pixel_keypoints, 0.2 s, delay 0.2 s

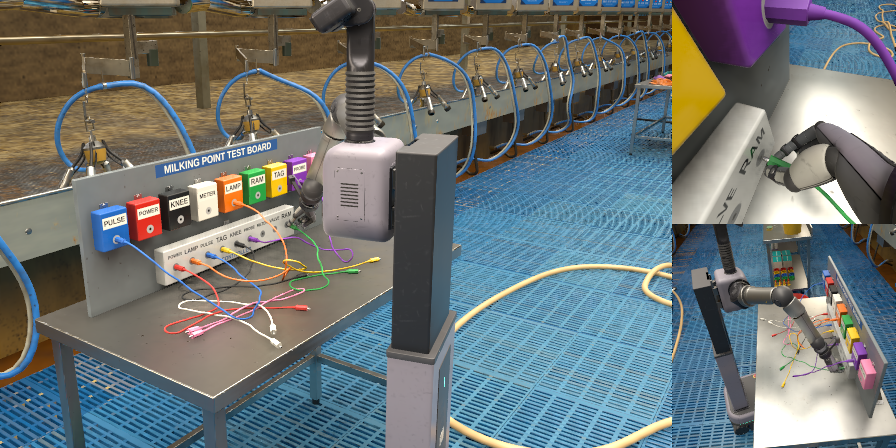R -143 4 2206, -70 61 36, 57 18 80, 4, tips 14 28 105, 14 50 105, 5 38 53, -8 36 47. Base. Camera 1530, 0 -95 -30

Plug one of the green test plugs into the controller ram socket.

R479466501453498503455499500t500511497i501489496m500500500r500500500
